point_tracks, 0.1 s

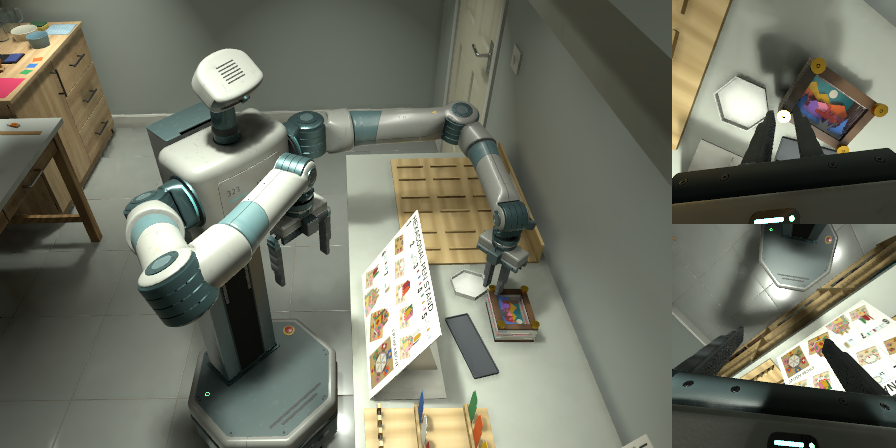R -76 91 1237, 2 74 67, 71 -48 52, 128. L 442 175 1509, 2 75 66, 63 50 -59, 29. Base. Camera 1227, -3 -75 -67
0: (298.6, 223.9, 1.157)
1: (277.7, 280.0, 1.199)
2: (325.1, 246.4, 1.276)
10: (499.9, 254.9, 1.429)
11: (499.1, 290.1, 1.494)
12: (485.2, 280.2, 1.523)
base: (0.000, 0.000, 0.000)

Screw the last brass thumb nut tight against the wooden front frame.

0: (298.6, 223.9, 1.157)
1: (277.7, 279.9, 1.199)
2: (325.0, 246.3, 1.276)
10: (500.0, 254.7, 1.429)
11: (501.1, 286.4, 1.503)
12: (483.5, 283.4, 1.513)
